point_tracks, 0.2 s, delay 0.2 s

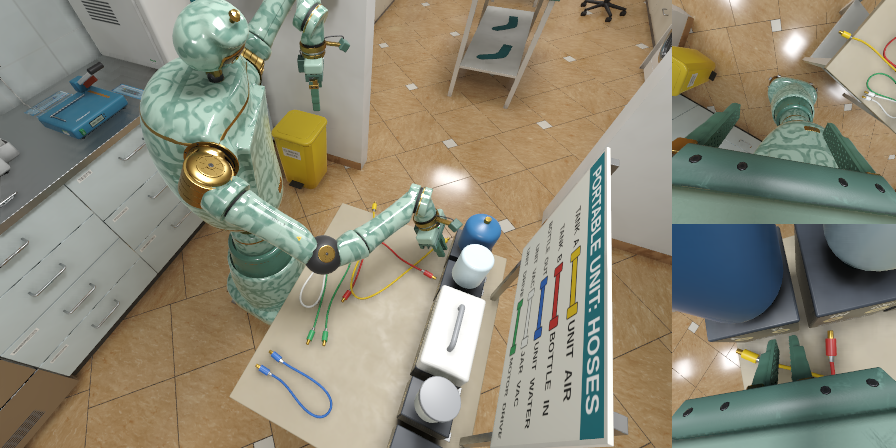R 314 77 965, 48 66 57, -43 75 -51, 15. L -55 -386 971, 4 58 81, -1 81 -58, 110. Base. Camera 898, -4 -58 -81
0: (427.9, 222.0, 0.896)
1: (442.4, 244.3, 0.974)
2: (439.3, 253.7, 0.956)
10: (312.7, 53.1, 0.874)
11: (315.4, 106.7, 0.933)
12: (317.4, 81.4, 1.009)
base: (0.000, 0.000, 0.000)

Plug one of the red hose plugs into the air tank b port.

0: (406.9, 227.4, 0.904)
1: (426.3, 250.8, 0.972)
2: (418.8, 262.9, 0.950)
10: (312.5, 53.0, 0.874)
11: (315.2, 106.7, 0.933)
12: (317.2, 81.3, 1.009)
